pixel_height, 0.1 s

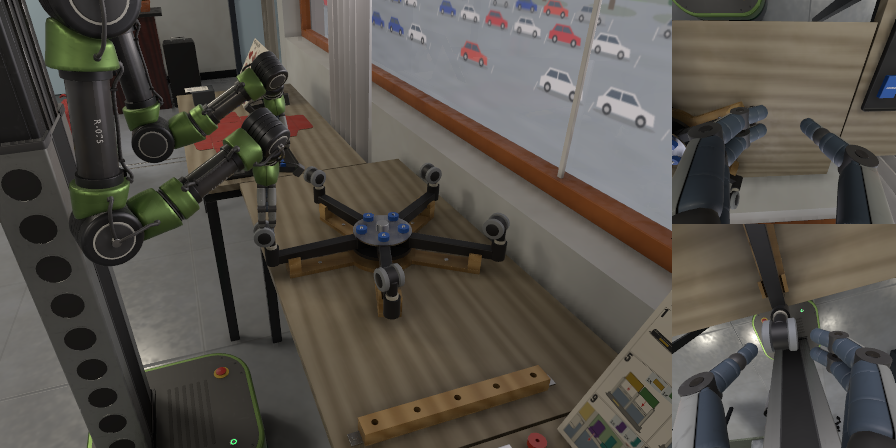R -178 557 1015, -8 100 0, 14 1 -99, 58, tips 0 -38 145, 12 37 147, -12 37 147. L -175 518 1394, 9 99 8, -22 -6 97, 36, tips 0 27 145, 12 -26 146, -12 -27 147. Base. Camera 740, -2 50 86, 100 3 0

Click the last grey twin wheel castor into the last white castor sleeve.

R279209211498518498499t500500500i500500500m500500500 L281139222500500500501t500500500i500500500m500499500 B500500500
